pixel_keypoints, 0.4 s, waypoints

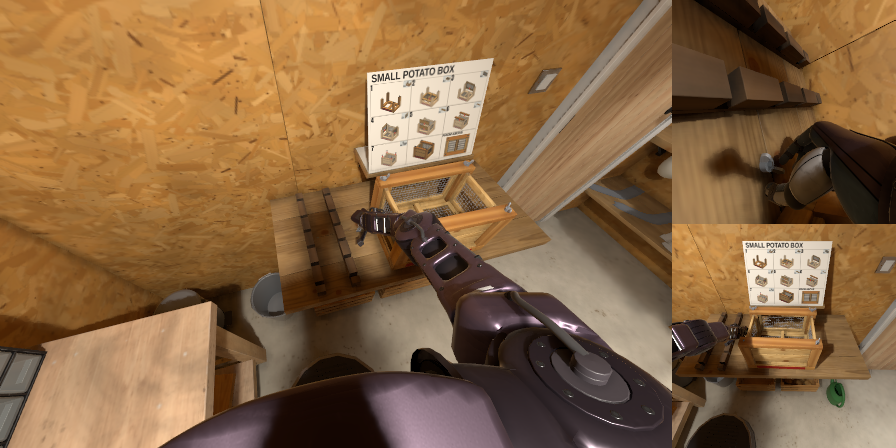R 103 8 899, 29 36 89, -66 -60 46, 15, tips 13 20 104, 13 59 105, 5 37 63, -8 33 56, -18 33 50. Base. Head -11 54. Camera 753, 0 -58 -81

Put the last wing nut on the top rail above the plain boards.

R518484500527505503522499497t500506500i500494500m500500499r500500500l500500500 B500500500
